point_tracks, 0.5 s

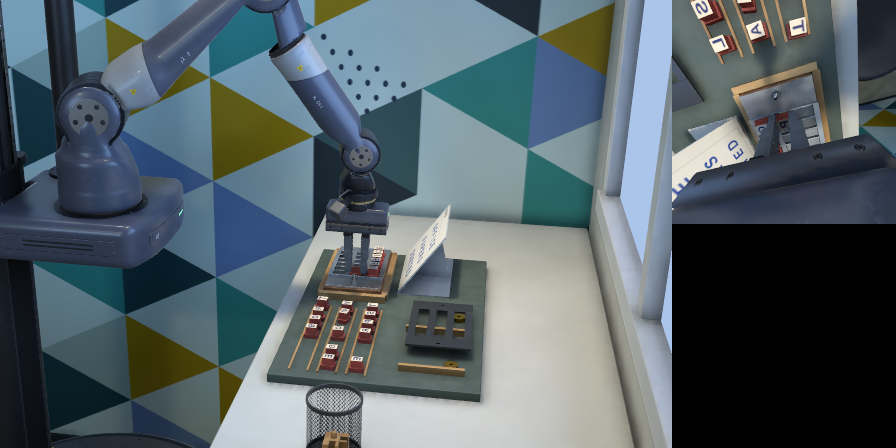R 38 77 1829, -2 93 37, -99 -7 14, 16. Base. Camera 785, 2 -93 -36
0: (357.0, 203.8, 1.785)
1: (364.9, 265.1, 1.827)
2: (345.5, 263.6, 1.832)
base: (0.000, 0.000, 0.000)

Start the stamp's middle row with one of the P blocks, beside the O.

0: (356.7, 204.7, 1.786)
1: (368.7, 266.3, 1.827)
2: (341.3, 264.1, 1.834)
